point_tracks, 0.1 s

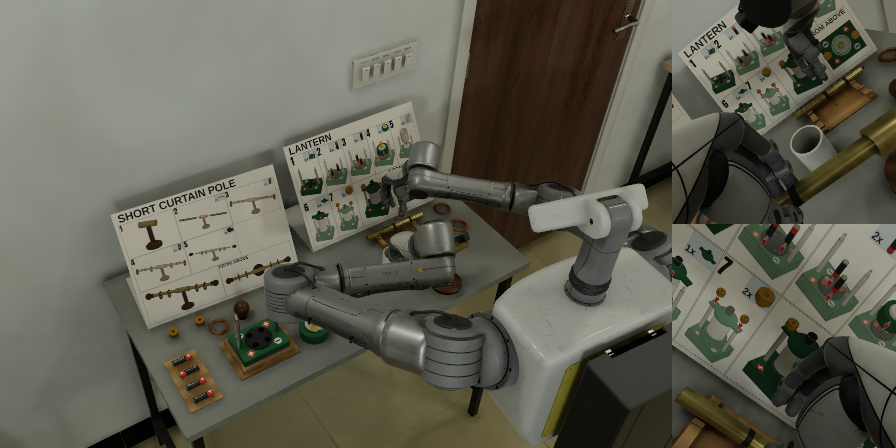R 165 -45 2040, 6 80 59, -53 -47 70, 34, tips 14 25 134, 26 76 136, 6 76 136, -11 43 71. L 174 109 1797, 0 72 70, 51 60 -62, 13, tips 16 -36 134, 25 -66 135, 7 -65 135, -11 -47 60. Base. Camera 1441, 1 -73 -68
0: (393.7, 170.1, 1.969)
1: (400.1, 211.2, 2.021)
2: (388.6, 202.2, 2.059)
3: (0.014, 0.025, 0.134)
4: (0.026, 0.076, 0.136)
5: (0.006, 0.076, 0.136)
6: (-0.011, 0.043, 0.071)
10: (409.5, 232.7, 1.714)
11: (410.0, 271.8, 1.787)
12: (402.2, 263.1, 1.808)
13: (0.016, -0.036, 0.134)
14: (0.025, -0.066, 0.135)
15: (0.007, -0.065, 0.135)
16: (-0.011, -0.047, 0.060)
base: (0.000, 0.000, 0.000)

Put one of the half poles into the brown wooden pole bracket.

0: (393.6, 170.1, 1.969)
1: (400.0, 211.2, 2.021)
2: (388.5, 202.3, 2.059)
3: (0.015, 0.025, 0.134)
5: (0.006, 0.075, 0.135)
6: (-0.011, 0.044, 0.072)
10: (411.4, 231.6, 1.716)
11: (410.3, 268.9, 1.794)
12: (405.6, 263.7, 1.806)
13: (0.014, -0.056, 0.127)
14: (0.024, -0.056, 0.132)
15: (0.006, -0.056, 0.131)
